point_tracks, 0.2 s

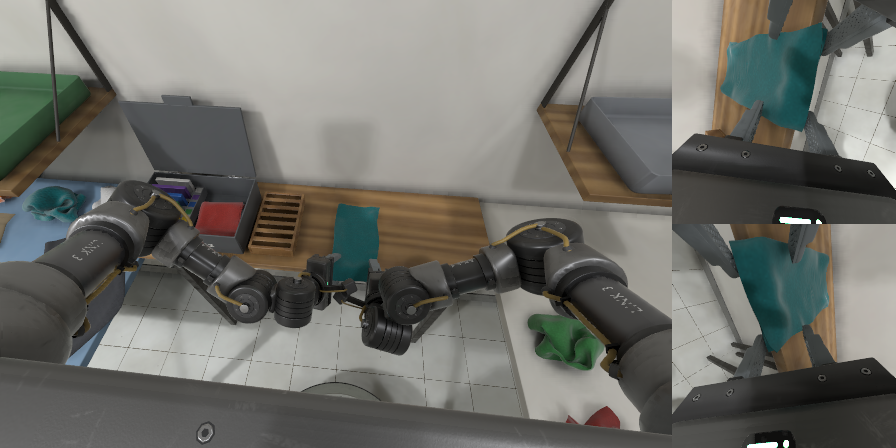R 90 124 726, -1 -33 94, 6 -94 -33, 51. L -3 115 737, 36 -14 92, -7 98 18, 57. Base. Head 6 54. Camera 679, 0 -58 -81
0: (378.2, 301.1, 0.613)
1: (369.8, 285.3, 0.738)
2: (372.6, 260.2, 0.715)
10: (313.7, 284.4, 0.626)
11: (332.8, 282.7, 0.744)
12: (334.9, 253.7, 0.730)
base: (0.000, 0.000, 0.000)
head: (0.100, 0.951)

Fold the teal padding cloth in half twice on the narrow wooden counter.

0: (378.6, 301.3, 0.607)
1: (370.1, 284.7, 0.732)
2: (372.8, 260.3, 0.709)
10: (313.5, 284.5, 0.619)
11: (332.9, 282.3, 0.737)
12: (334.9, 253.9, 0.723)
